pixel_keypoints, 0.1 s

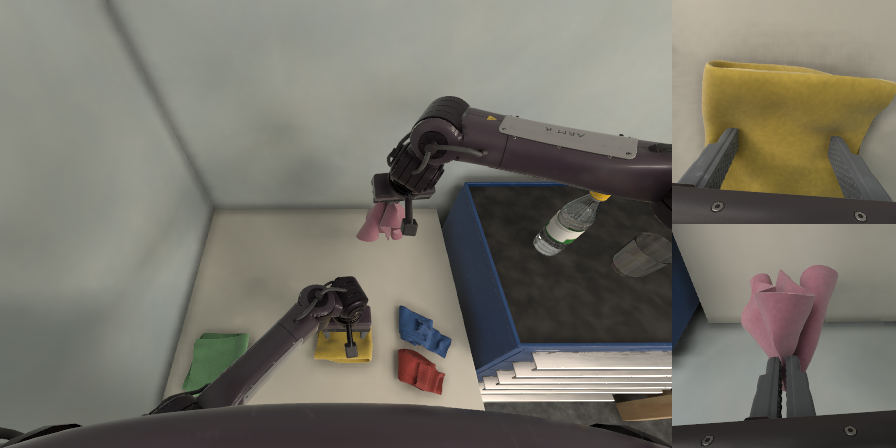R 128 -56 697, 1 16 99, -100 8 -1, 4. L 23 279 801, 0 63 78, -100 -1 0, 78. Base. Head 0 54. Camera 1642, 0 -58 -82

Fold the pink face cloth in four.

R567438500560460500553461500 L509636499487664499528665499 B500500500
